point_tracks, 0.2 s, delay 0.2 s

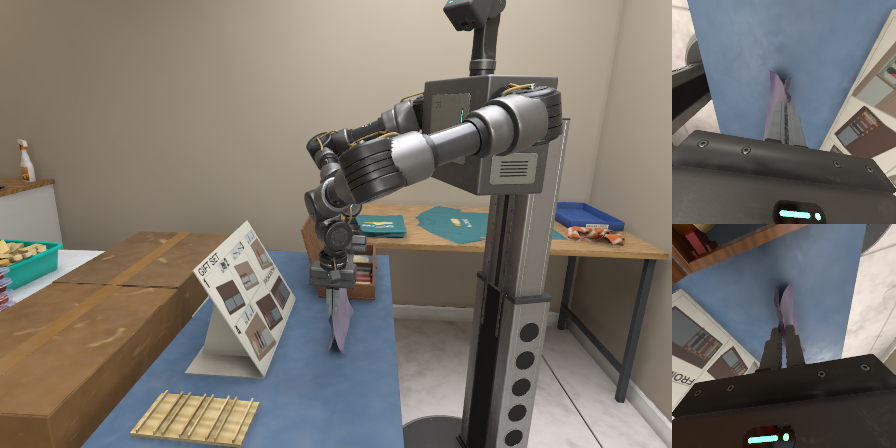R 30 153 1302, -6 100 -4, 99 6 -15, 7. L -8 215 1092, -1 94 34, -99 -6 16, 2. Base. Camera 622, 1 -96 -27
0: (347.5, 234.1, 1.308)
1: (340.5, 273.5, 1.305)
2: (349.5, 274.1, 1.300)
10: (332.1, 264.8, 1.051)
11: (327.7, 307.5, 1.094)
12: (336.2, 308.3, 1.090)
base: (0.000, 0.000, 0.000)

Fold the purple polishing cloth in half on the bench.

0: (349.5, 224.5, 1.315)
1: (340.0, 263.0, 1.315)
2: (347.3, 264.3, 1.305)
10: (306.5, 249.7, 1.074)
11: (305.3, 291.5, 1.120)
12: (312.2, 292.9, 1.112)
